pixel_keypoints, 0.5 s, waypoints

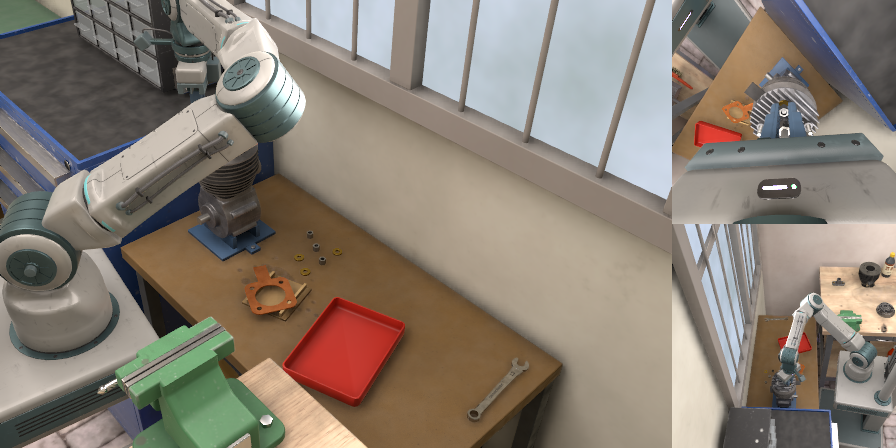R -256 -204 1331, -2 79 62, -2 -62 79, 12. Base. Camera 943, 2 -79 -61

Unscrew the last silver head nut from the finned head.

R357248498371344497357330499 B500500500
